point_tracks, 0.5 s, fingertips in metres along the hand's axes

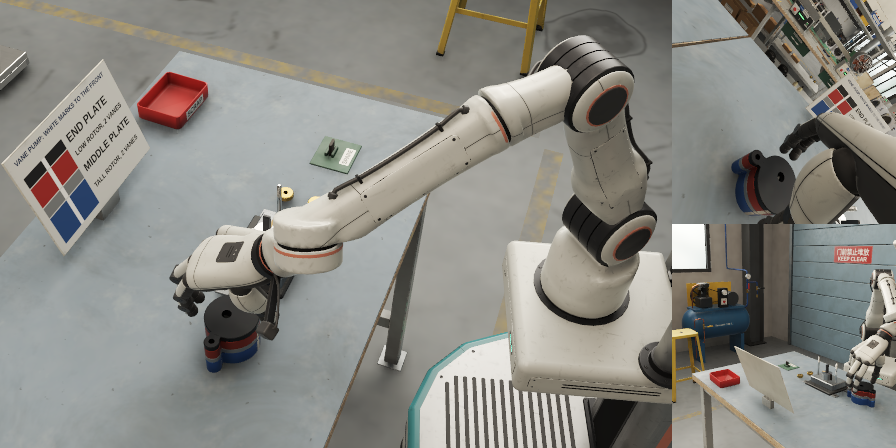R -162 137 1268, 2 54 84, -94 -28 20, 104, tips 21 4 177, 33 130 178, 9 129 178, -14 58 93, -30 55 84. Base. Camera 1097, 4 -69 -72
0: (218.9, 274.4, 1.167)
1: (267.2, 324.2, 1.256)
2: (193.3, 300.2, 1.281)
3 thumb: (0.021, 0.004, 0.177)
4 index: (0.033, 0.130, 0.178)
5 middle: (0.009, 0.129, 0.178)
6 ring: (-0.014, 0.058, 0.093)
7 little: (-0.030, 0.055, 0.084)
base: (0.000, 0.000, 0.000)

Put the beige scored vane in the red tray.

0: (217.6, 257.6, 1.140)
1: (267.3, 309.5, 1.229)
2: (191.8, 285.3, 1.254)
5 middle: (0.009, 0.130, 0.178)
6 ring: (-0.015, 0.058, 0.093)
